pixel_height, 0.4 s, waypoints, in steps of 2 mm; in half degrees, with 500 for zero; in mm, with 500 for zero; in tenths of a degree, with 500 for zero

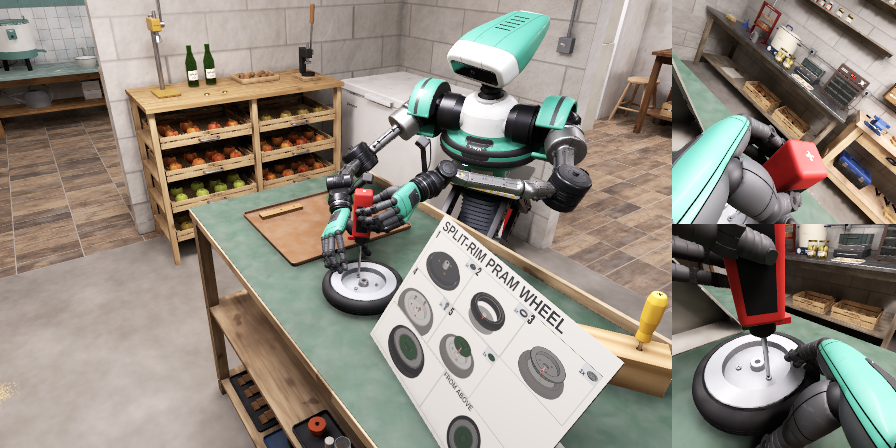R 51 659 1013, 44 78 -45, -57 -14 -81, 96, tips 15 -12 123, 21 106 124, 4 106 125, -13 107 121, -28 105 102. L 62 502 982, -94 33 8, 9 2 100, 36, tips 12 -18 124, 21 -69 125, 4 -70 125, -12 -72 121, -28 -69 109. Base. Camera 1523, 0 48 88, 100 0 0

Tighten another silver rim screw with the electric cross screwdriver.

R355259432500499499500t500500500i500500500m500500500r500499501l500500500 L361208511502493500485t508457484i499518495m501512496r500505499l500503500 B500500500
